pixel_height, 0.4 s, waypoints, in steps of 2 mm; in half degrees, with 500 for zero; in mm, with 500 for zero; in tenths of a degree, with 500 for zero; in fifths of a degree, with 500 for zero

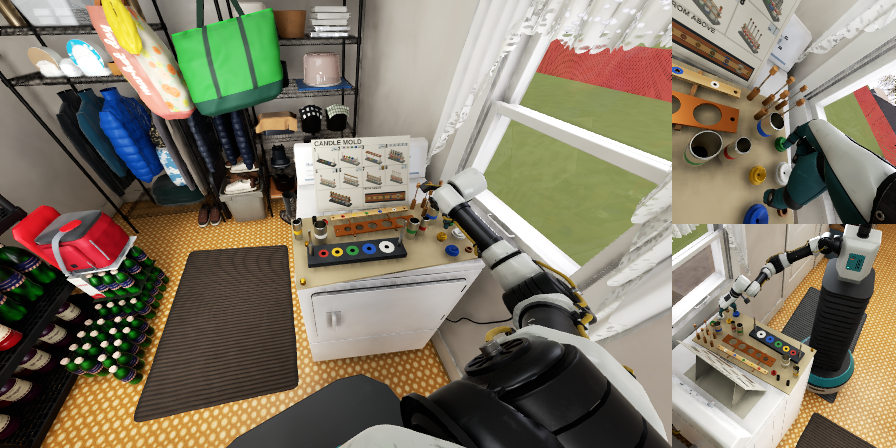R 387 526 593, 13 99 -5, 32 1 95, 46, tips 15 3 124, 15 85 125, 6 44 74, -10 40 66, -21 39 60. Base. Head -26 43. Camera 1558, 0 69 73, 100 0 0

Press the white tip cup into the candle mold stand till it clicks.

R461222500492519476482t500508500i500496500m500500501r500501500l501500500
